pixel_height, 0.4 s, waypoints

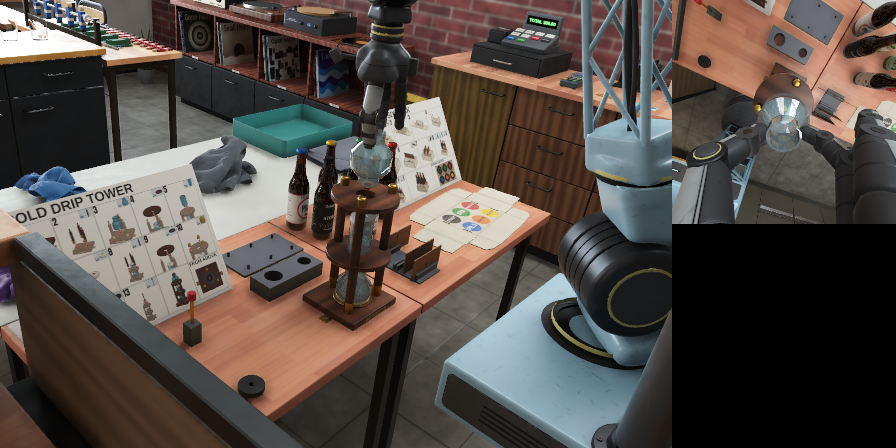R 112 360 1096, 1 100 0, 30 -1 95, 39, tips 0 -32 175, 30 104 173, 0 30 178, -30 99 175. Base. Camera 772, 5 46 89, 99 -10 0

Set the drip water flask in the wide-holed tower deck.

R372138398500500500485t500519495i500505497m500471489r500500500 B500500500
